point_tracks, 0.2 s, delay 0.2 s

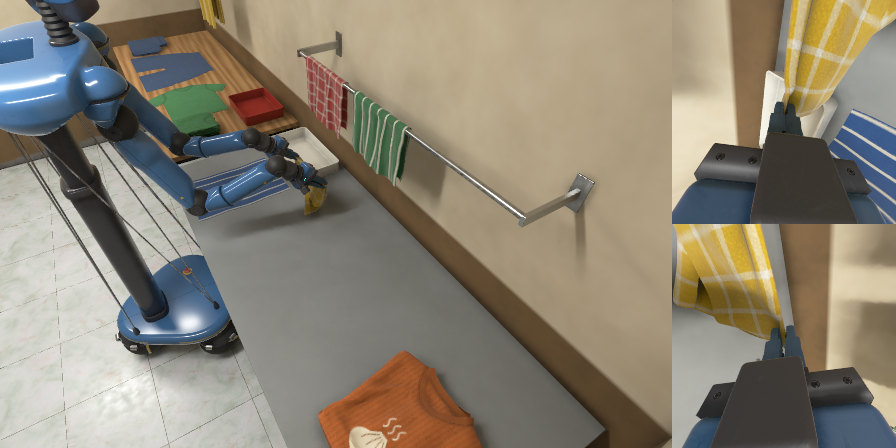R -53 -156 1503, 67 19 72, 55 -78 -31, 9. L -176 -291 1671, 67 19 72, -55 78 31, 4. Base. Camera 1133, -1 -72 -70
0: (298.2, 173.7, 1.417)
1: (319.2, 185.5, 1.508)
2: (323.2, 179.5, 1.499)
10: (271.8, 145.8, 1.585)
11: (292.5, 157.3, 1.675)
12: (295.3, 152.7, 1.668)
base: (0.000, 0.000, 0.000)

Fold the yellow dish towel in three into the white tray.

0: (304.3, 182.5, 1.422)
1: (325.2, 193.3, 1.511)
2: (328.7, 188.2, 1.504)
10: (277.3, 153.2, 1.588)
11: (297.6, 164.4, 1.677)
12: (300.6, 159.6, 1.670)
